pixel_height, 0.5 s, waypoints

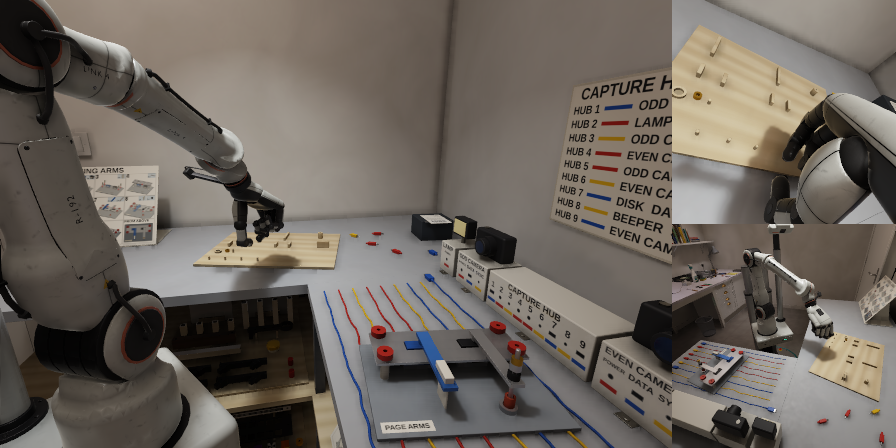R -225 299 850, -2 100 -2, 40 3 91, 11, tips 24 44 155, 25 90 157, 9 61 105, -14 57 94, -31 55 84. Base. Camera 380, 0 27 96, 100 0 0

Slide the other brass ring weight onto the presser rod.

R228240052502500499501t500500500i500500500m500500500l501500500 B500500500
